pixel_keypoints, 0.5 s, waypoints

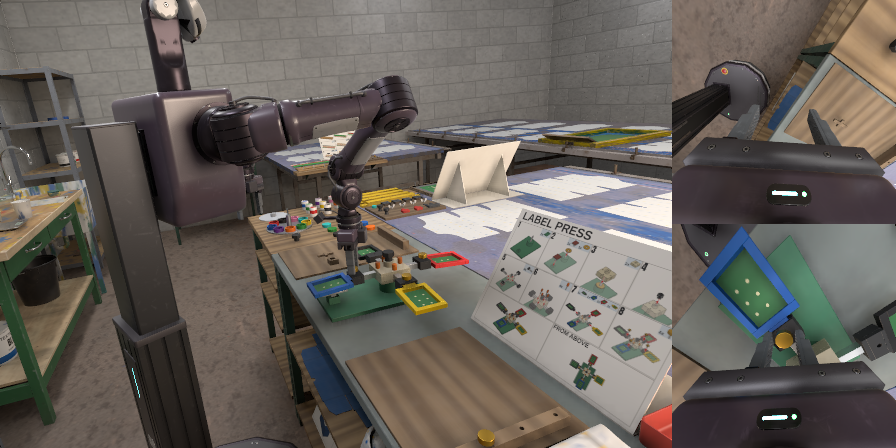R 48 121 1192, 9 95 29, 25 -31 92, 31. L -292 -38 1451, 9 95 29, 70 -27 66, 70. Base. Camera 575, -9 -95 -29

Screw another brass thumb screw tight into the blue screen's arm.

R512502501514566508519560493 L409431500426476502402488498 B500500500
